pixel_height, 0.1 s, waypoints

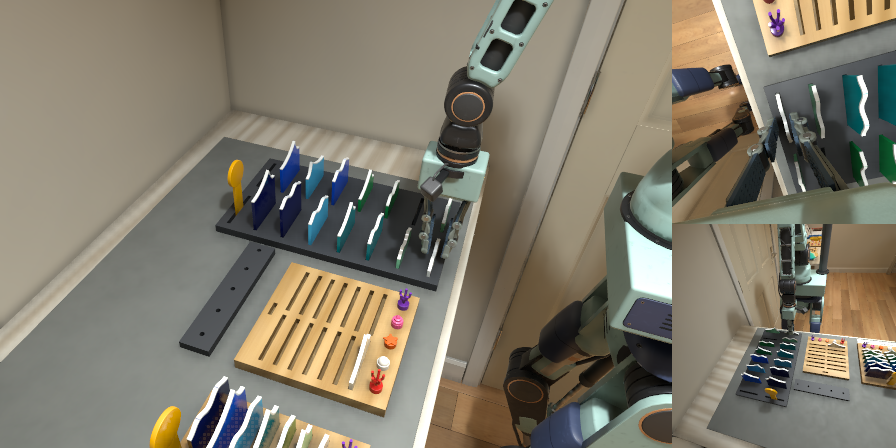R 199 622 683, 0 100 0, -95 0 33, 22. Base. Camera 688, 2 65 76, 100 -4 0

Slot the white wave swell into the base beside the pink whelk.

R435247054500500499500 B500500500
